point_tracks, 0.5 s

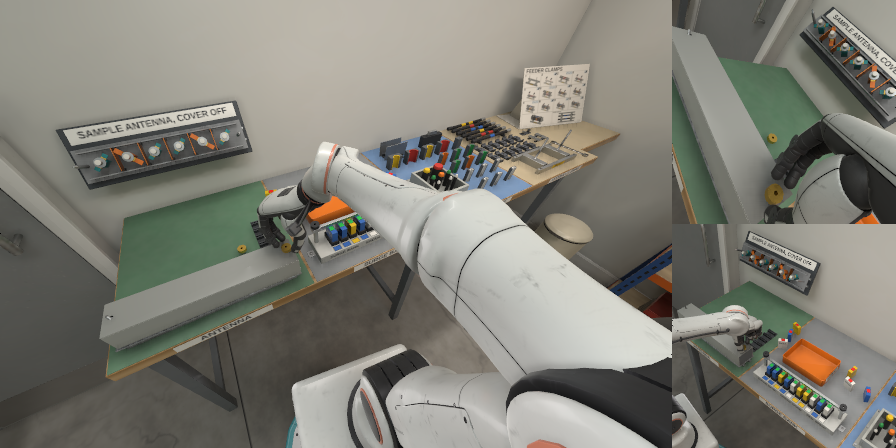R -130 50 649, -1 69 72, -87 -36 34, 32, tips 21 40 176, 34 93 178, 9 93 178, -14 57 94, -30 55 84. Base. Camera 611, 0 -70 -71
0: (278.4, 208.3, 0.562)
1: (293.6, 245.9, 0.640)
2: (277.6, 238.1, 0.657)
3: (0.021, 0.040, 0.176)
4: (0.034, 0.093, 0.178)
5: (0.009, 0.093, 0.178)
6: (-0.014, 0.057, 0.094)
7: (-0.030, 0.055, 0.084)
base: (0.000, 0.000, 0.000)

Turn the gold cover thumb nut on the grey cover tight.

0: (279.3, 208.7, 0.567)
1: (295.8, 241.3, 0.656)
2: (275.7, 243.9, 0.649)
